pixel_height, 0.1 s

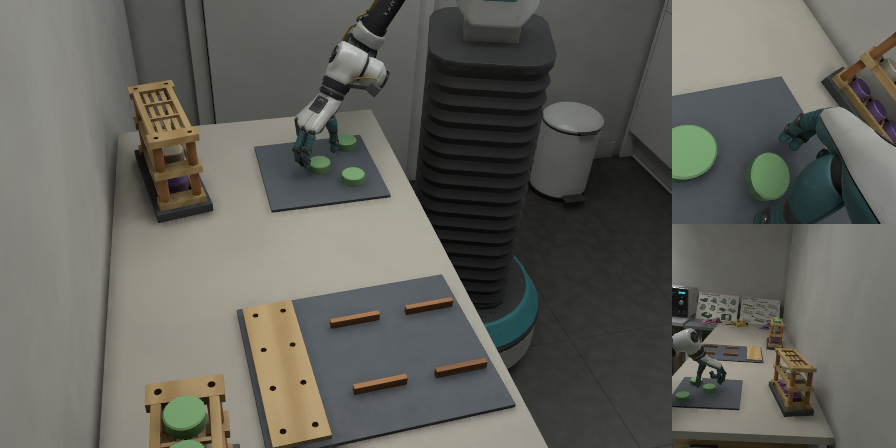R -32 865 1379, 0 100 0, -71 0 -71, 76, tips 15 -1 125, 23 91 126, 6 90 126, -10 40 66, -21 39 59. Base. Camera 912, 1 61 79, 100 -1 0

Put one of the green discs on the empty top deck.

R318157039500500500494t500502500i500497500m500495500r500500500l501500500 B500500500
